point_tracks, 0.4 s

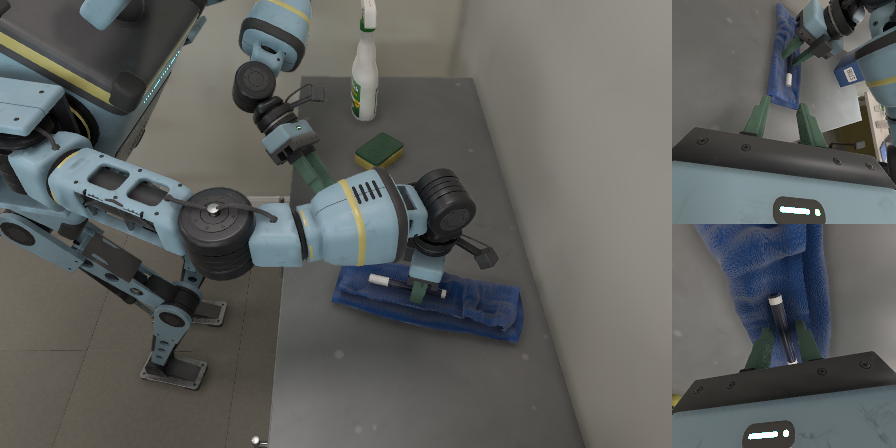R 140 106 877, -5 66 75, -25 72 -65, 32. L -19 -65 894, 59 81 4, -31 27 -91, 38. Camera 753, 1 -66 -75
0: (431.1, 240.5, 0.787)
1: (419.9, 273.4, 0.894)
2: (415.5, 298.0, 0.860)
10: (282.9, 128.7, 0.890)
11: (318.4, 188.6, 0.868)
12: (329.3, 182.0, 0.921)

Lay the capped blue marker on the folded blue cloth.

0: (432.7, 229.3, 0.768)
1: (421.0, 264.3, 0.875)
2: (416.5, 289.0, 0.841)
10: (283.0, 128.7, 0.890)
11: (318.4, 188.6, 0.868)
12: (329.3, 182.0, 0.921)
